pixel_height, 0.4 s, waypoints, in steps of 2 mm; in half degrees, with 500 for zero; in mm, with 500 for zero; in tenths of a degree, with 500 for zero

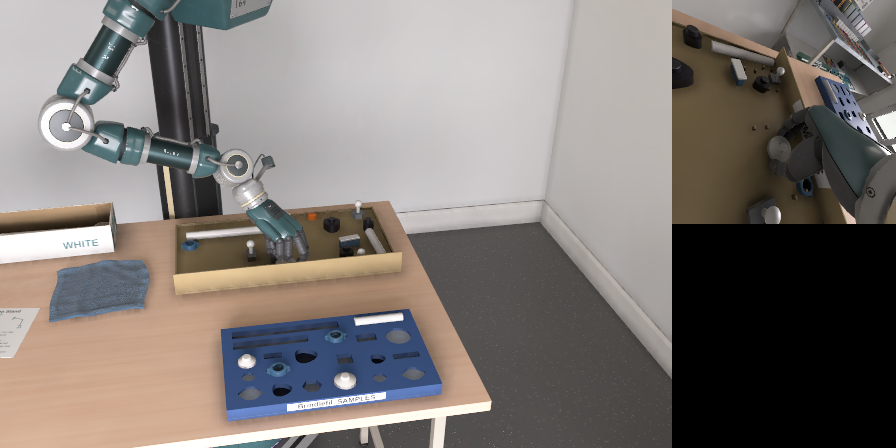R -106 840 1328, 1 100 1, 88 0 -47, 38, tips 15 20 124, 23 73 126, 6 73 126, -10 40 66, -21 39 59. Base. Camera 1600, 0 49 87, 100 0 0

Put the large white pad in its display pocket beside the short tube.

R287248395500498500485t501510498i500495499m500495499r500500496l501501496 B500500500
